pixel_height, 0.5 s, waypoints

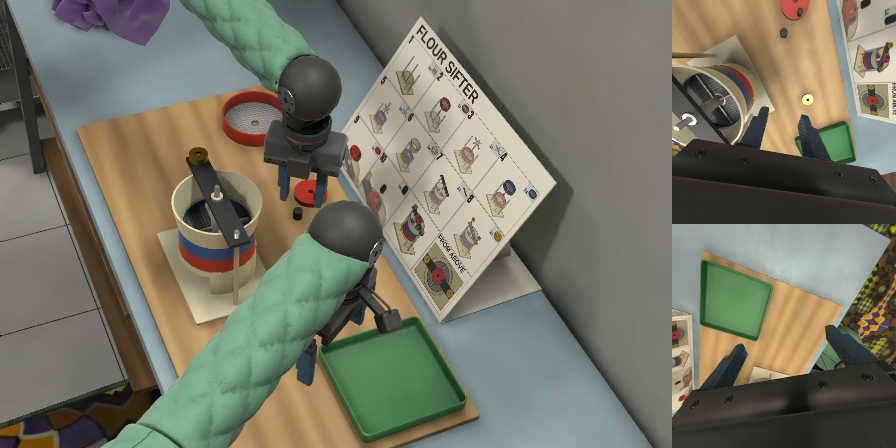R 81 1153 852, -1 100 0, -55 0 -84, 110. L 38 1181 1148, 0 100 0, 98 0 -22, 42. Base. Camera 1369, 6 73 68, 100 -7 0

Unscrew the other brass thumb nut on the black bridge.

R331344216500500500500 L234149227501599501500 B500500500
